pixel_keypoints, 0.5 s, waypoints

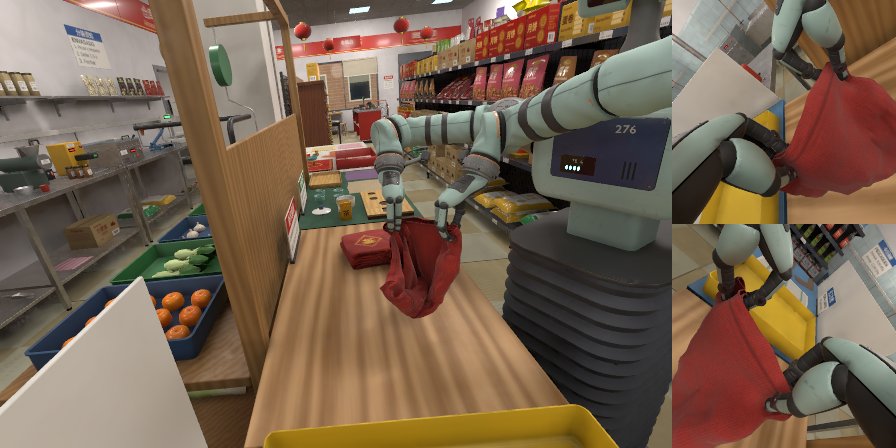R 127 3 677, 9 92 37, -22 38 -90, 1, tips 11 30 106, 17 43 106, 4 44 107. L 220 19 612, 10 92 37, 88 -25 39, 0, tips 11 -38 102, 20 -46 105, 3 -48 105. Base. Camera 1333, -10 -92 -37

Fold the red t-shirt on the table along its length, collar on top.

R560422460561506458561510466t504520493i499488495m500492496 L621427455t505482490i496516492m500507496 B491476500
